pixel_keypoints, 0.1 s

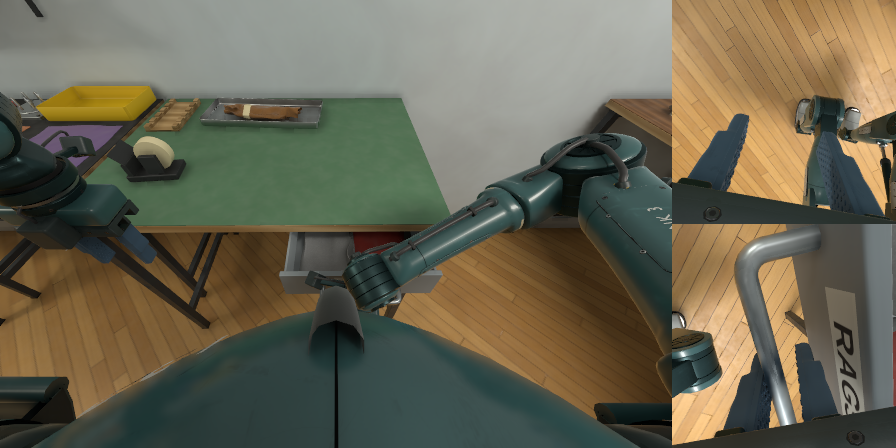R 48 164 513, 1 42 91, -1 -91 42, 20. L -319 45 364, 0 64 77, 100 0 0, 55. Base. Head 0 50. Camera 1232, 0 -64 -77

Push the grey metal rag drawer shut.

R526592523521613529521589519 L220457501315543501266543500 B500500500 E501500
